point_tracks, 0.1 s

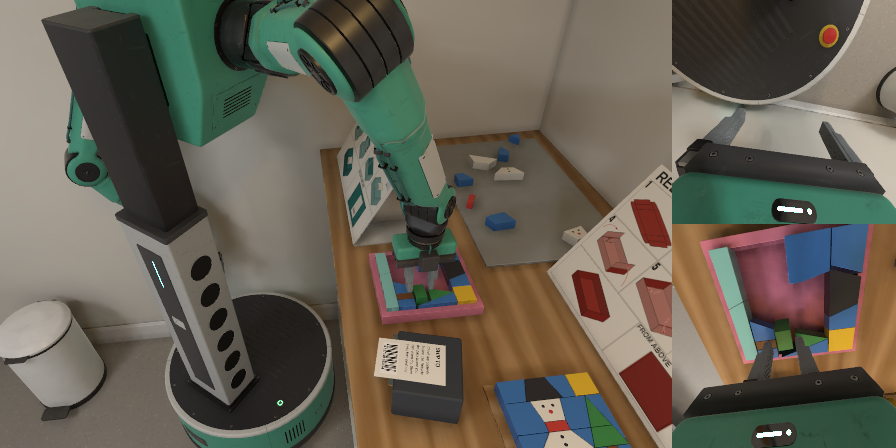R 169 119 900, 5 77 64, 99 -12 7, 33. L -465 174 1597, 5 78 63, -99 11 -6, 110. Base. Camera 1593, -5 -77 -63
0: (423.7, 237.5, 0.824)
1: (406.2, 284.0, 0.898)
2: (432.1, 280.6, 0.902)
10: (196.3, 246.8, 1.522)
11: (186.0, 273.9, 1.593)
12: (222.8, 269.8, 1.601)
base: (0.000, 0.000, 0.000)

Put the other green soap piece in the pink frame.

0: (423.4, 236.8, 0.825)
1: (405.9, 283.3, 0.900)
2: (431.8, 279.9, 0.903)
10: (196.3, 246.8, 1.522)
11: (185.9, 273.9, 1.593)
12: (222.8, 269.8, 1.601)
